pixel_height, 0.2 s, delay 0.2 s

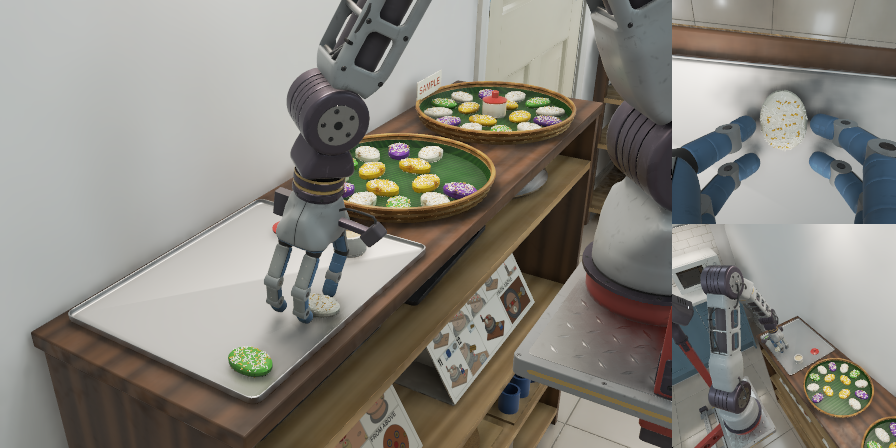R -54 521 809, -15 99 7, -46 0 -89, 45, tips 18 -31 147, 18 30 147, -18 30 146, -18 -30 146. Camera 544, -1 46 89, 100 3 0

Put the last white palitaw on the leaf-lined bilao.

R304293023500500500489t500505500i500495500m500496500r500504500
